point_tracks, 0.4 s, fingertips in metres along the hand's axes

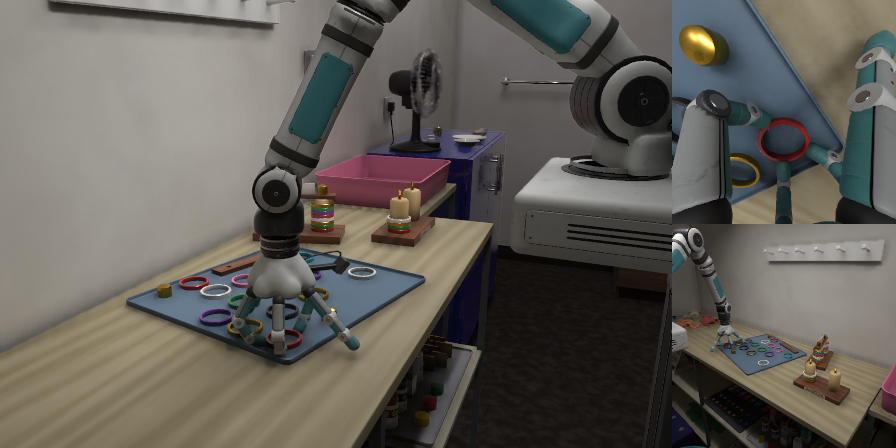R -84 187 962, 1 96 28, -60 23 -77, 55, tips 0 -37 135, 111 -36 131, 21 28 135, -21 28 135, -113 -36 129. Base. Camera 443, 0 -96 -27
0: (279.9, 269.5, 0.929)
1: (297.6, 331.2, 0.991)
2: (266.5, 349.1, 0.934)
3 thumb: (0.000, -0.037, 0.135)
4 index: (0.111, -0.036, 0.131)
5 middle: (0.021, 0.028, 0.135)
6 ring: (-0.021, 0.028, 0.135)
7 little: (-0.113, -0.036, 0.129)
base: (0.000, 0.000, 0.000)

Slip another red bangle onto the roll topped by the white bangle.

0: (279.3, 262.5, 0.925)
1: (294.1, 326.8, 0.981)
2: (268.9, 340.7, 0.935)
3 thumb: (0.000, -0.033, 0.137)
4 index: (0.107, -0.035, 0.134)
5 middle: (0.019, 0.026, 0.136)
6 ring: (-0.019, 0.027, 0.136)
7 little: (-0.107, -0.034, 0.134)
